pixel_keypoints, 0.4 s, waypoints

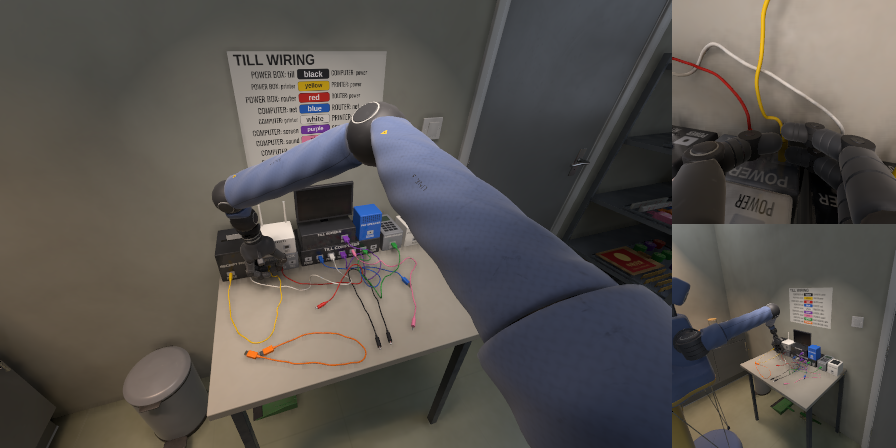R -239 174 974, 12 72 68, -94 30 -15, 0, tips 0 -14 160, 15 6 161, -15 12 161. Base. Head -17 32. Camera 1501, 0 -84 -54

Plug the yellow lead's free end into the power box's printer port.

R423535507434567506432568508t500516490i500488492m500487492 B500500500
